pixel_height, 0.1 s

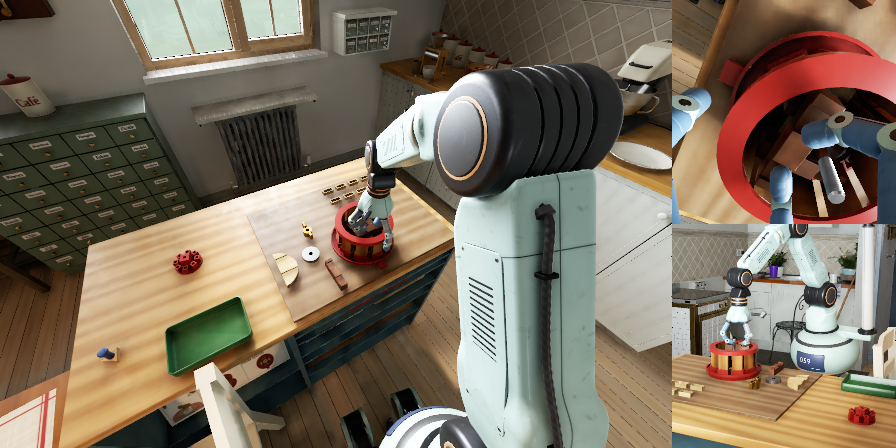R 107 555 488, 0 100 0, -51 0 86, 63, tips 0 -70 147, 22 10 132, -23 10 132. Base. Camera 664, 0 73 68, 100 0 0

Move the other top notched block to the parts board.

R371228116500500500485t500501500i493499497m507499497 B500500500
